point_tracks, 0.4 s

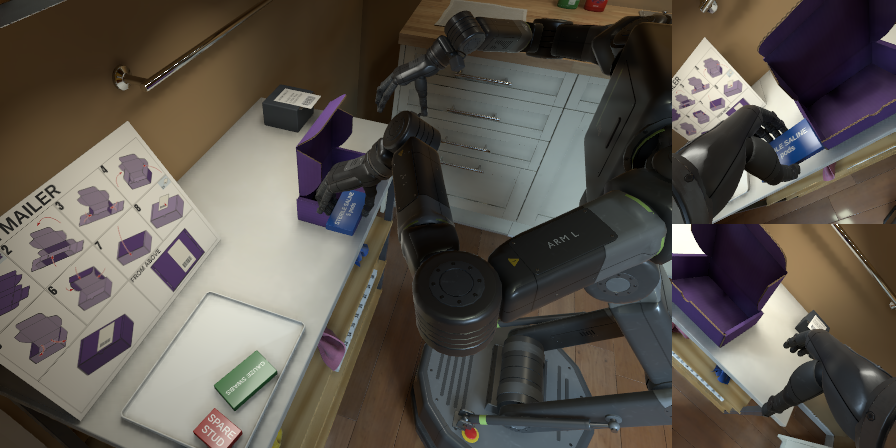R 168 -290 1122, -7 71 71, -99 -12 2, 96, tips 15 -9 124, 21 102 125, 4 103 126, -13 103 121, -27 101 104. L 25 -35 885, -2 71 70, 94 26 -24, 50, tips 16 -13 124, 21 -78 125, 4 -78 125, -12 -78 121, -28 -90 109. Base. Camera 1539, 2 -71 -70
0: (410.6, 62.3, 1.037)
1: (424.4, 110.6, 1.121)
2: (378.6, 105.4, 1.123)
3: (0.015, -0.009, 0.124)
4: (0.021, 0.102, 0.125)
5: (0.004, 0.103, 0.126)
6: (-0.013, 0.103, 0.121)
7: (-0.027, 0.101, 0.104)
10: (350.0, 156.2, 0.801)
11: (364.2, 210.0, 0.877)
12: (330.9, 201.1, 0.893)
13: (0.016, -0.013, 0.124)
14: (0.021, -0.078, 0.125)
15: (0.004, -0.078, 0.125)
16: (-0.012, -0.078, 0.121)
17: (-0.028, -0.090, 0.109)
base: (0.000, 0.000, 0.000)

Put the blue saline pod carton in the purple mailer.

0: (410.4, 62.0, 1.038)
1: (424.2, 110.4, 1.122)
2: (378.5, 105.2, 1.124)
3: (0.015, -0.008, 0.125)
6: (-0.013, 0.102, 0.121)
7: (-0.028, 0.102, 0.104)
10: (356.5, 130.9, 0.888)
11: (365.8, 181.0, 0.966)
12: (341.9, 175.0, 0.979)
13: (0.016, -0.026, 0.123)
14: (0.021, -0.071, 0.124)
15: (0.004, -0.074, 0.125)
16: (-0.012, -0.075, 0.121)
